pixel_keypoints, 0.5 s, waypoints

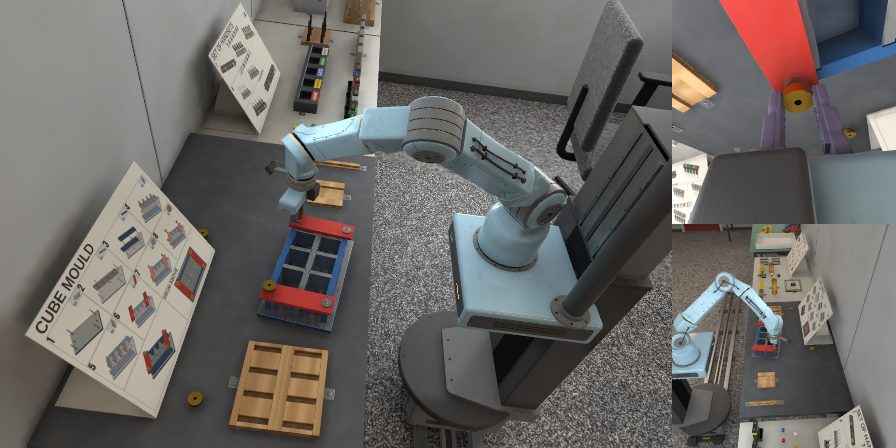R -91 -35 1188, -10 70 71, -38 63 -67, 25. Base. Camera 928, 10 -69 -71

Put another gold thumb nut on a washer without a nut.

R464423500468467504458489497
